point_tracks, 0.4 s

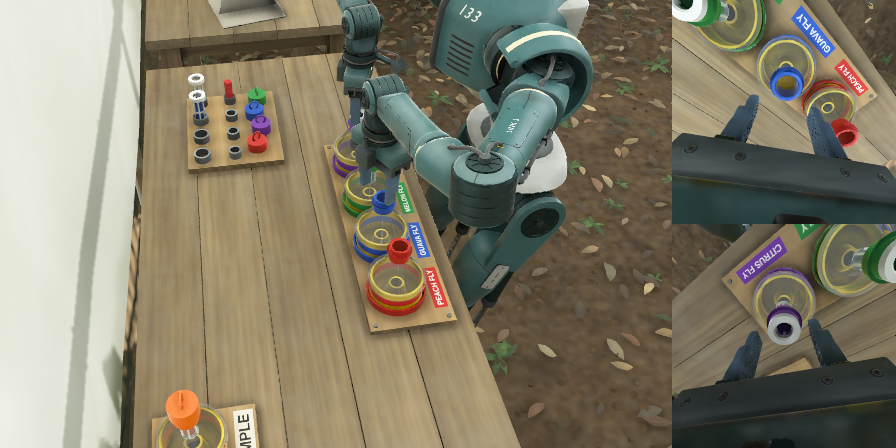R 47 -245 1498, -1 70 71, -18 70 -69, 58. L 78 -67 1299, -1 70 71, 63 56 -54, 59. Base. Camera 1053, 0 -70 -71
0: (358.7, 60.8, 1.413)
1: (359.5, 99.0, 1.525)
2: (353.7, 120.0, 1.471)
10: (380.0, 136.4, 1.214)
11: (390.9, 198.7, 1.277)
12: (362.8, 176.3, 1.320)
base: (0.000, 0.000, 0.000)

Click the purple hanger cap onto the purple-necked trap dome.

0: (326.4, 45.8, 1.427)
1: (331.4, 85.0, 1.539)
2: (320.7, 104.7, 1.486)
10: (380.1, 136.3, 1.214)
11: (390.9, 198.6, 1.277)
12: (362.9, 176.2, 1.321)
